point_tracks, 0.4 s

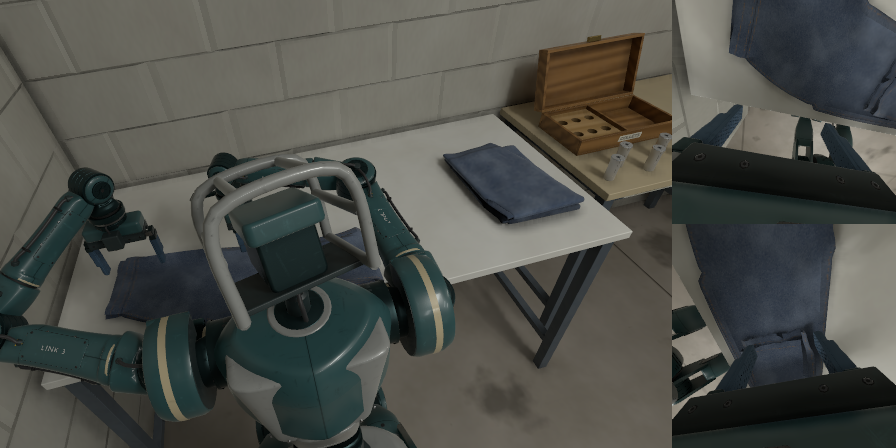R -242 30 1074, 6 74 68, -24 -65 73, 80. L -452 86 921, 8 76 64, 97 -21 14, 110. Base. Camera 1673, -7 -74 -67
0: (231.5, 198.8, 0.993)
1: (243.5, 247.7, 1.038)
2: (240.8, 222.1, 1.111)
10: (110.2, 220.4, 0.844)
11: (162.8, 255.2, 0.930)
12: (102.7, 268.1, 0.912)
base: (0.000, 0.000, 0.000)

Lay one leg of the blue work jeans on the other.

0: (232.1, 198.4, 0.992)
1: (243.9, 248.6, 1.034)
2: (241.4, 220.6, 1.113)
10: (109.6, 220.0, 0.846)
11: (153.1, 256.7, 0.929)
12: (111.5, 265.6, 0.917)
